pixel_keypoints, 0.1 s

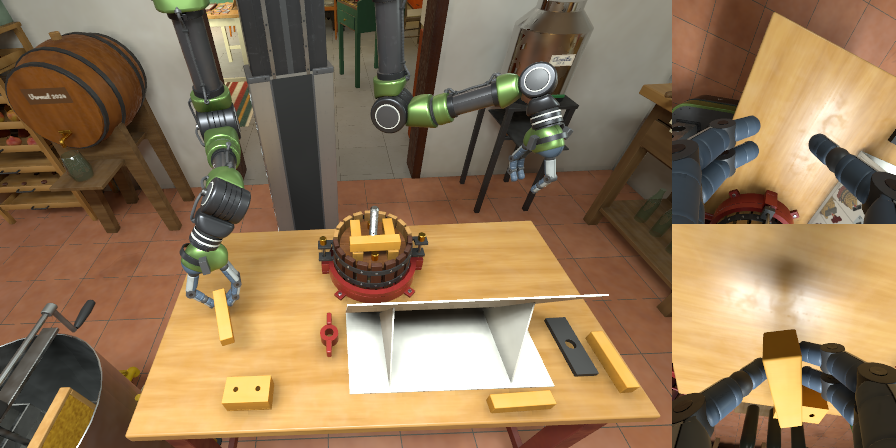R -256 167 741, 11 87 49, 93 -25 25, 20, tips 0 -19 144, 12 18 146, -12 18 146. L 483 -109 848, 4 73 69, 36 63 -69, 40, tips 0 29 146, 12 -27 147, -12 -28 147. Base. Camera 730, -3 -73 -68

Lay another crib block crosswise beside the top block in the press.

R388507532400575536410568535t500525489i500480491m500478491 L707371500698445496679424503t500500500i500500500m500500500 B500500500
